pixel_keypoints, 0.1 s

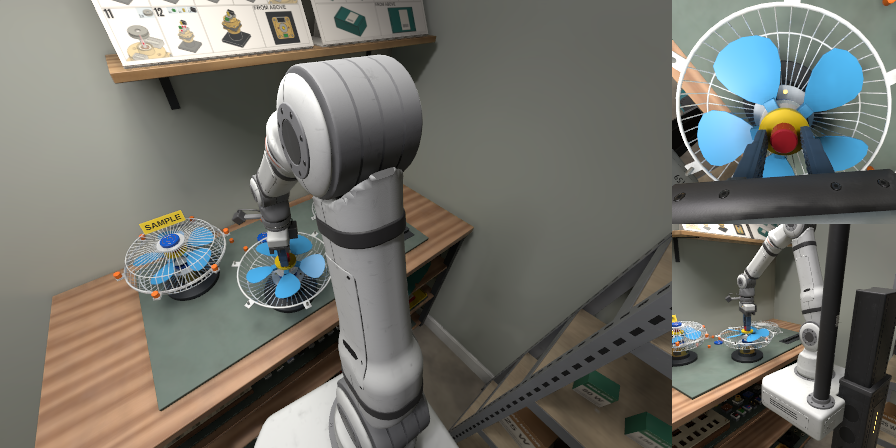R -142 88 702, 0 74 67, -13 -67 73, 36. Base. Camera 707, 0 -74 -67

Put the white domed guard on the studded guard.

R440494492448555492448532493 B500500500
